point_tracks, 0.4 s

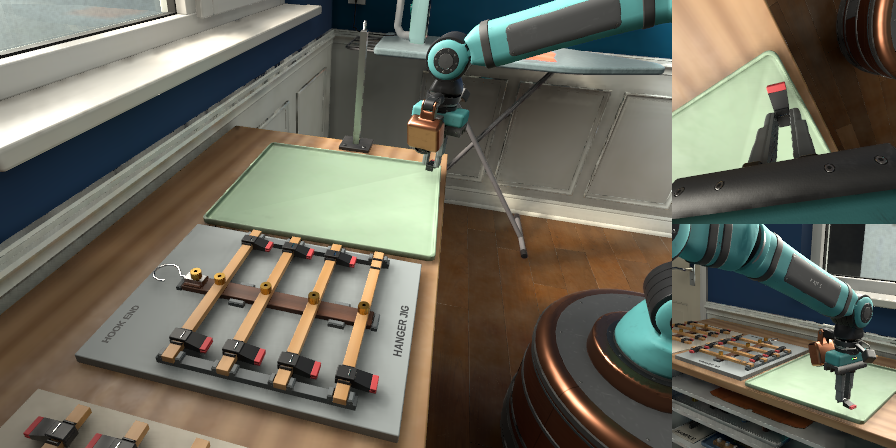R 217 -145 995, -5 83 55, 87 30 -39, 16. Base. Camera 467, 4 -84 -55
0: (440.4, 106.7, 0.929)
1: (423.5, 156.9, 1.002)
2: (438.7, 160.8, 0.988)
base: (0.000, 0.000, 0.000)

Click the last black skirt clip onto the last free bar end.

0: (434.5, 103.0, 0.847)
1: (420.8, 158.7, 0.918)
2: (428.8, 161.9, 0.906)
